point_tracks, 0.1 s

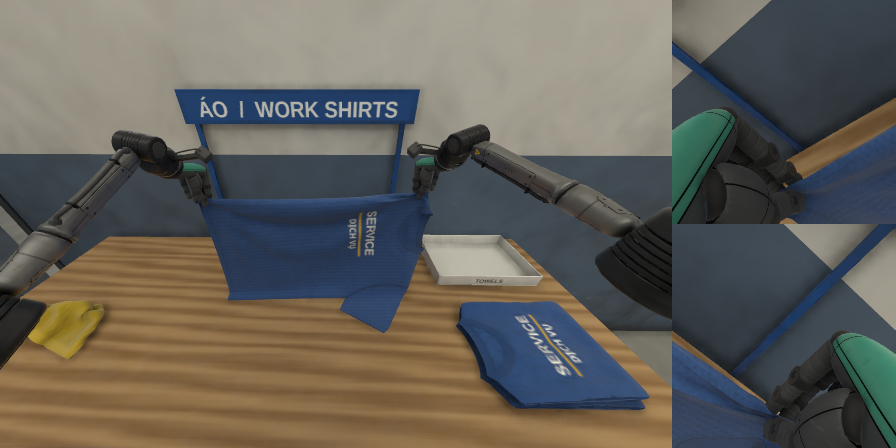R 246 -95 672, -2 75 66, -9 -66 75, 2, tips 14 33 125, 21 50 125, 4 51 127, -13 49 122, -27 49 109. L -368 -69 634, -2 76 65, 8 65 -75, 0, tips 15 -36 125, 22 -51 126, 3 -50 127, -12 -47 122, -27 -49 109. Base. Head 0 32. Camera 661, 0 -84 -55
0: (428.8, 153.0, 0.593)
1: (418.2, 193.4, 0.664)
2: (415.6, 189.3, 0.680)
3: (0.014, 0.033, 0.125)
4: (0.021, 0.050, 0.125)
5: (0.004, 0.051, 0.127)
6: (-0.013, 0.049, 0.122)
7: (-0.027, 0.049, 0.109)
10: (187.4, 158.7, 0.555)
11: (203.7, 200.8, 0.626)
12: (206.3, 196.8, 0.641)
13: (0.015, -0.036, 0.125)
14: (0.022, -0.051, 0.126)
15: (0.003, -0.050, 0.127)
16: (-0.012, -0.047, 0.122)
17: (-0.027, -0.049, 0.109)
base: (0.000, 0.000, 0.000)
head: (-0.001, 0.558)

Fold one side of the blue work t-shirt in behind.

0: (430.4, 152.9, 0.592)
1: (419.5, 193.2, 0.663)
2: (417.1, 189.5, 0.678)
3: (0.021, 0.077, 0.100)
4: (0.018, 0.024, 0.111)
5: (0.005, 0.035, 0.118)
6: (-0.013, 0.047, 0.121)
10: (188.4, 158.5, 0.555)
11: (204.6, 200.7, 0.625)
12: (207.1, 196.7, 0.640)
13: (0.022, -0.083, 0.098)
14: (0.018, -0.025, 0.112)
15: (0.006, -0.035, 0.118)
16: (-0.012, -0.048, 0.122)
base: (0.000, 0.002, 0.000)
head: (-0.002, 0.559)
